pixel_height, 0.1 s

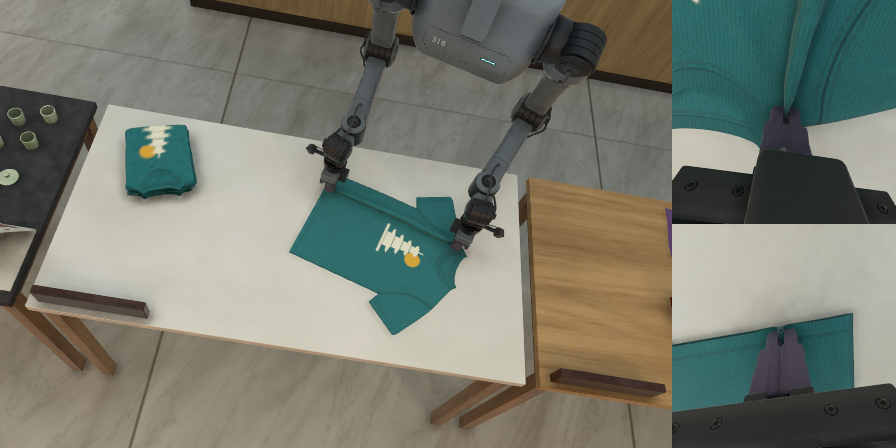R 167 1540 980, 0 100 0, 41 0 91, 4. L 565 1541 798, 0 100 0, 41 0 91, 4. Base. Camera 1555, 11 87 48, 99 -12 0

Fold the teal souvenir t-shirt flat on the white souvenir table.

R329186017500500500496 L456243017500500500497
